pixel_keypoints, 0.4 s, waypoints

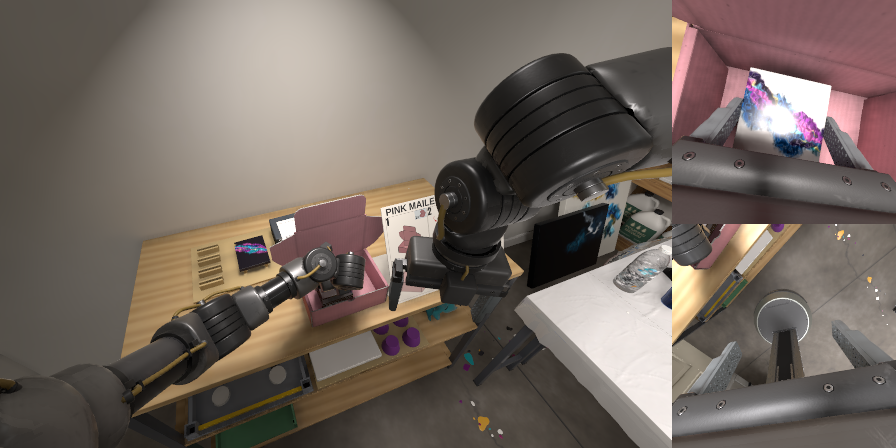R 146 122 414, 0 74 68, 99 10 -11, 110. L -9 174 844, -19 30 94, 94 -23 26, 95. Base. Camera 753, 0 -73 -68

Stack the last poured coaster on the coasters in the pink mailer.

R621541500 L504582515516580514476599511 B500500500
